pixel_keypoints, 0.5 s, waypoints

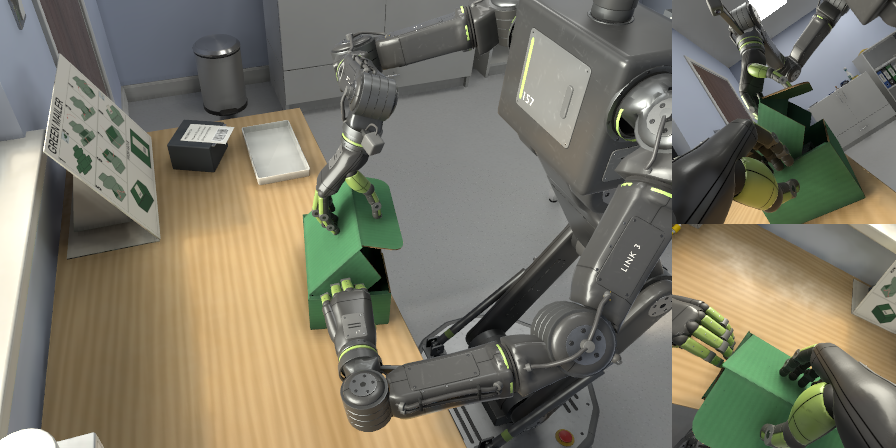R 32 -9 1002, 36 76 53, -93 32 18, 64, tips 15 7 125, 21 84 126, 4 88 126, -12 84 122, -27 84 109. L 33 142 980, -5 3 100, 15 99 -2, 18, tips 16 -31 125, 21 -62 125, 4 -66 127, -12 -62 121, -27 -64 110. Base. Camera 1641, -1 -75 -66

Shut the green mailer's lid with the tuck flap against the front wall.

R518416516542502526500507509t500505500i500496500m499497500r500496500l500498499 L523637506519634505517616506t500500500i500500500m500514496r500499500l500500500 B500500500
